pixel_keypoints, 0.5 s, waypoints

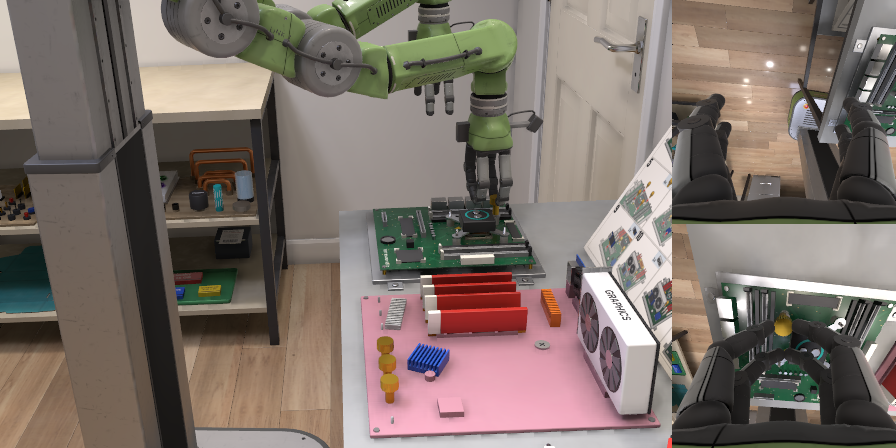R 257 -48 1362, 6 91 42, 13 41 -90, 17, tips 18 -17 147, 18 16 146, -18 7 143, -18 -7 143. L 191 -248 1569, 4 91 40, 6 40 -91, 126, tips 18 74 147, 18 -74 147, -18 -74 147, -18 74 147. Base. Camera 588, -4 -91 -41

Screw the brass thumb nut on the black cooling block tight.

R652352512657448503648454520t501503499i500497499m500506502r500494502 L596220500602326500589298500 B500500500
